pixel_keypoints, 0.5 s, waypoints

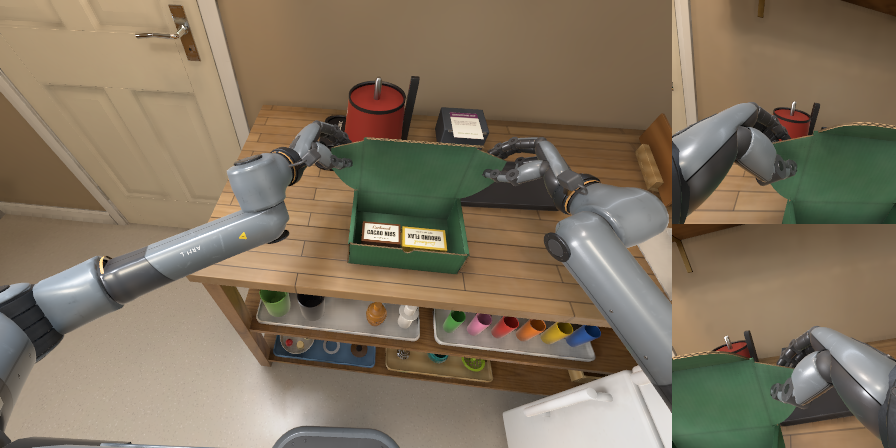R 302 -114 602, -63 -5 78, 44 -85 29, 25, tips 17 26 124, 25 68 125, 6 68 124, -13 40 66. L 17 -143 634, 75 12 65, 16 92 -36, 25, tips 17 -26 123, 25 -68 125, 6 -68 125, -13 -40 66. Base. Head 2 52. Camera 592, 0 -61 -79

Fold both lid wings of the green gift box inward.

R731399499654420503659400496t500507500i499491500m500494501r500500500 L458365500509403503505383496t500495500i499509500m500508500r500500500 B500500500
